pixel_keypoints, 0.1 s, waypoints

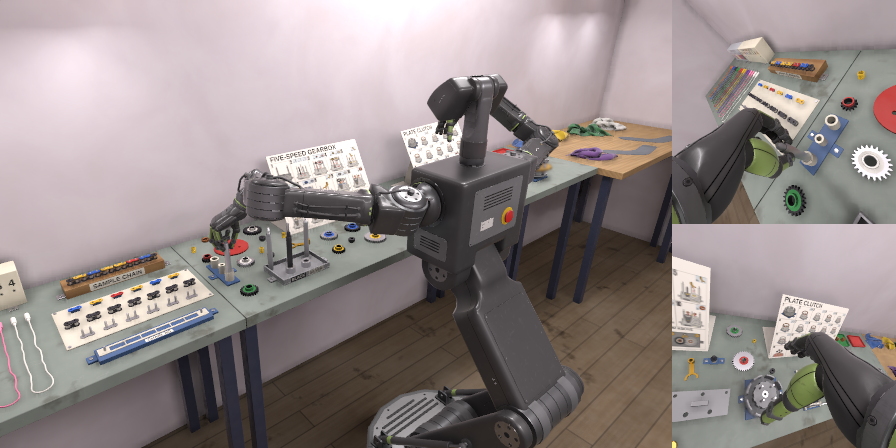R 407 -334 1782, -17 90 39, -14 -42 90, 96, tips 15 -12 123, 21 106 124, 4 106 125, -13 107 122, -28 104 102. L -324 64 1409, 0 90 43, 98 -10 20, 9, tips 16 -36 124, 23 -61 125, 6 -59 125, -10 -40 63, -21 -39 56. Base. Camera 769, -1 -91 -42

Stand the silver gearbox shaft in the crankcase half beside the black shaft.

R615319500612372500601361500 L387476500395530499388532501t500487496i499506498m500508497r500500496l500499497 B500500500
